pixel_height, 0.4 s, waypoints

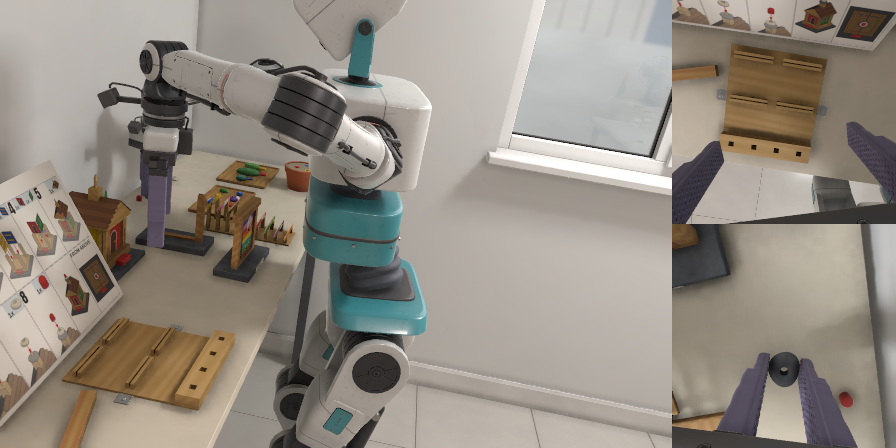R -404 614 1580, -1 100 0, -88 -1 47, 30. L -231 421 960, 0 100 0, -17 1 99, 128. Base. Camera 675, 5 37 93, 99 -15 0

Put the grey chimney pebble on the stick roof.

R145155177500491499470 L159221254 B500500500
